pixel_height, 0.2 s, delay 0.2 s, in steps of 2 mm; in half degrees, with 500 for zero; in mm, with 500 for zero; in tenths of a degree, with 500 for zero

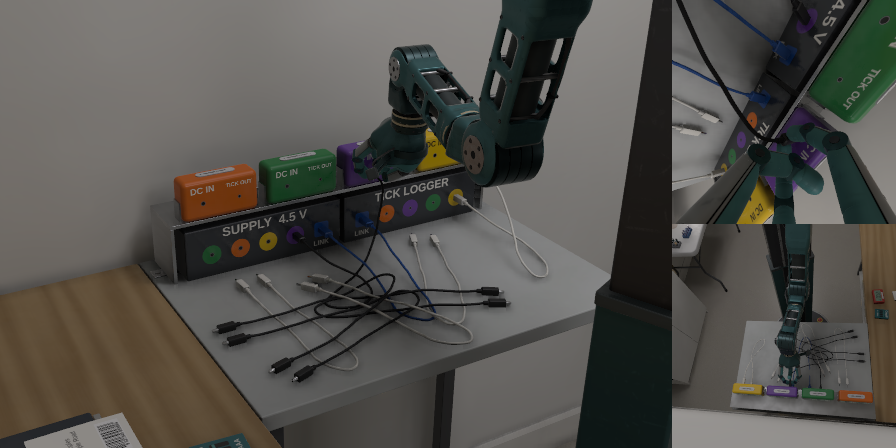R 68 605 1490, -35 73 59, -37 -68 63, 20, tips 0 30 106, 11 6 151, -11 6 152. Base. Camera 1563, 0 43 90, 100 0 0

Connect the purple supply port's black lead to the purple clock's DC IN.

R371172479501500500485t500500500i482490489m518490489 B500500500
